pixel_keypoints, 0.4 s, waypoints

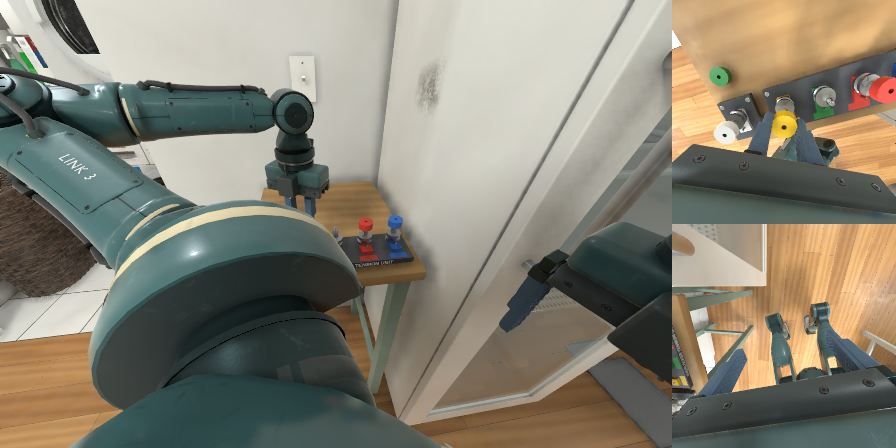R 205 128 182, 0 81 59, 43 53 -73, 110. L -72 -9 478, 0 81 59, 93 22 -30, 30. Base. Head 65 36. Camera 378, 0 -81 -59

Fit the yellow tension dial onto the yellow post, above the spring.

R885592501 L461418510475500511458493506 B500500500 E500500
